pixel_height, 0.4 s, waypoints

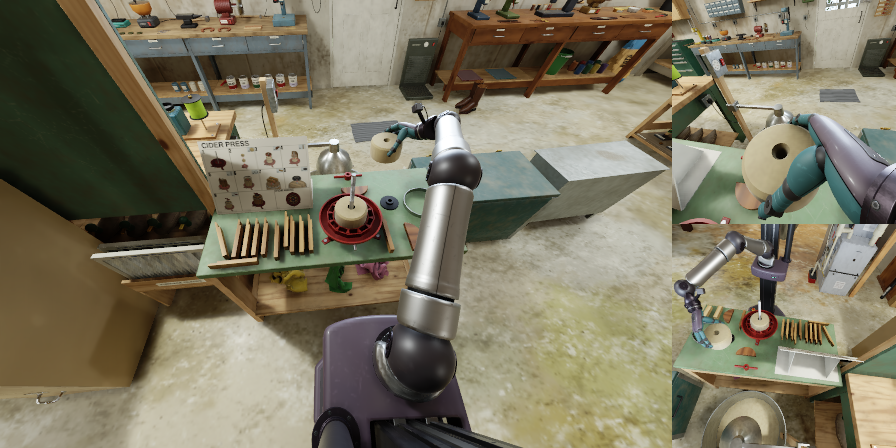R 202 533 785, -67 74 -2, -2 1 100, 96, tips 15 -21 119, 21 114 120, 4 113 122, -13 110 120, -28 104 102. Base. Camera 772, 0 81 59, 100 0 0

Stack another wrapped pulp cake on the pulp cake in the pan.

R385123348500464501500t498534506i500473507m502482503r501492502l499501499 B500500500
